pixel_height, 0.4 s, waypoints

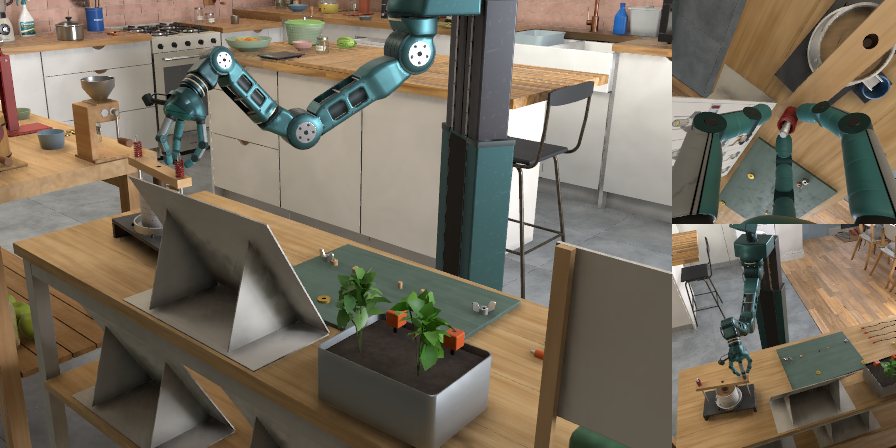R -358 468 1712, -18 96 -20, 62 27 74, 32, tips 0 -24 152, 21 12 153, -21 12 152. Base. Camera 713, 0 34 94, 100 0 0

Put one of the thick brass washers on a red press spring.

R177157248500500500522t500483505i515509504m485508504 B500500500
